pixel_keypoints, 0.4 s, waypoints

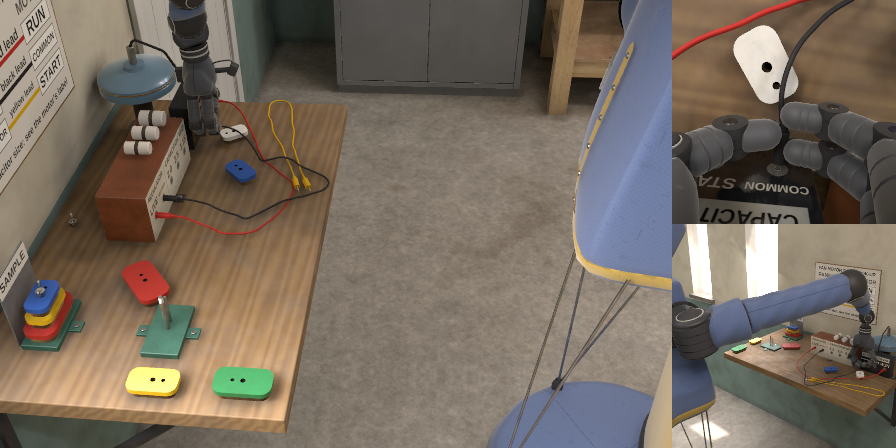R -277 -214 1858, 9 77 64, -5 64 -77, 0, tips 0 -14 159, 15 7 161, -15 11 160. Base. Camera 1057, -4 -77 -64

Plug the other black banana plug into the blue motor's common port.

R361284500373352498372356501t500516489i500484490m500485492 B500500500
